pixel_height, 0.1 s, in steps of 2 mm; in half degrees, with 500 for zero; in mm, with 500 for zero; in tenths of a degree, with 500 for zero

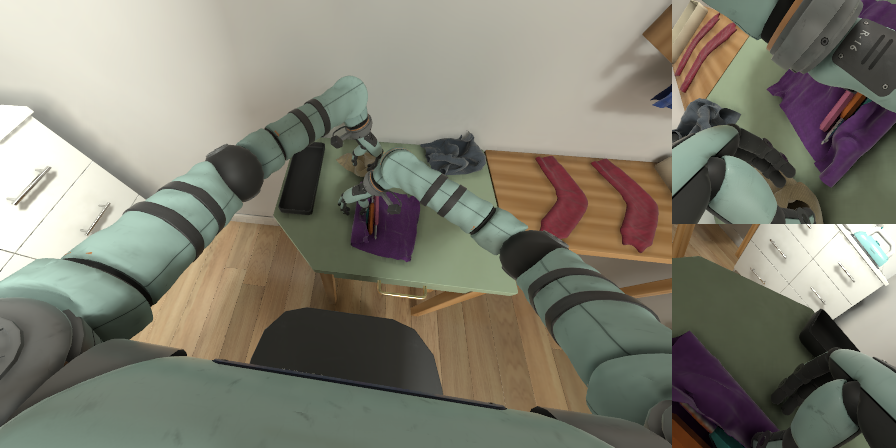R 41 556 335, 6 100 -1, -99 6 13, 28, tips 13 17 105, 18 58 105, 3 58 105. L 67 493 452, -24 96 11, -95 -26 16, 30, tips 13 -18 104, 18 -60 105, 4 -61 105. Base. Camera 1333, -2 88 47, 100 2 0

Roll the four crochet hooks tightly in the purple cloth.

R352211388500500499499t500501500i500500500m500500500 L362164420t500500500i500500500m500501499 B500500500
